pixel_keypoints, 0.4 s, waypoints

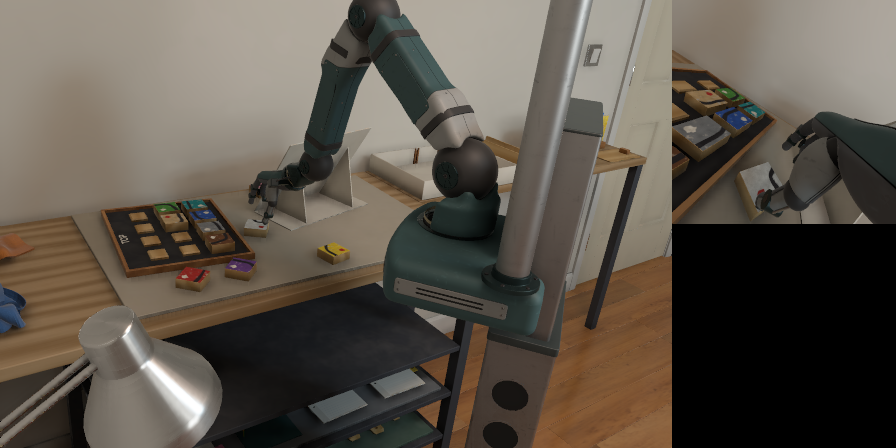R -190 -37 1596, -39 80 47, -48 -61 64, 45, tips 15 6 125, 16 88 126, 6 44 74. Base. Camera 708, 8 -91 -41

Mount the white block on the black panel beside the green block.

R424420482432484507412469492t500500500i500501500m500500500 B500500500
